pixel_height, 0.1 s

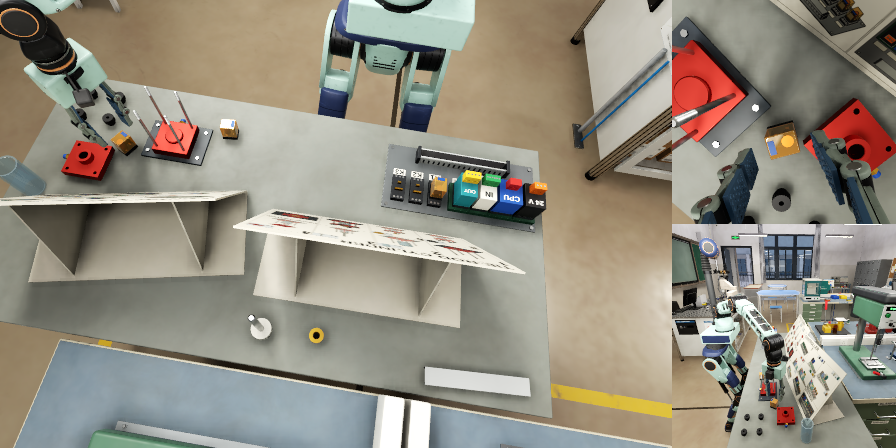R -439 693 502, 0 100 1, -60 1 -80, 57. Base. Camera 778, 5 92 39, 100 -5 0

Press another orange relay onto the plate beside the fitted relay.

R111128077500500501500 B500500500
